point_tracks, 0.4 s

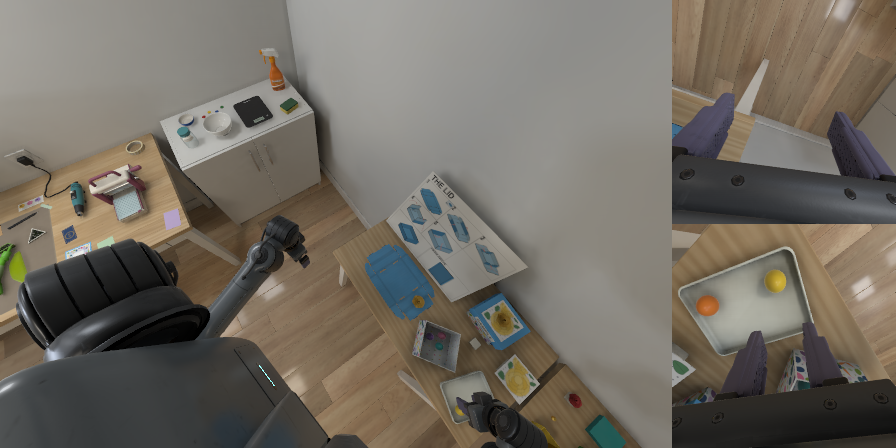R 399 539 675, 0 40 92, -99 10 -4, 37. L -140 103 780, 0 40 92, -71 -65 28, 94. Base. Camera 936, 0 -40 -92
0: (492.9, 417.5, 0.565)
1: (476.6, 400.7, 0.676)
2: (458.1, 403.1, 0.674)
10: (288.3, 241.4, 0.670)
11: (284.3, 241.7, 0.796)
12: (305.8, 264.1, 0.764)
base: (0.000, 0.000, 0.000)

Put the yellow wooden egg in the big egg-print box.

0: (491.9, 432.5, 0.580)
1: (475.5, 411.8, 0.693)
2: (458.4, 417.5, 0.688)
10: (288.2, 241.4, 0.670)
11: (284.3, 241.7, 0.796)
12: (305.8, 264.1, 0.764)
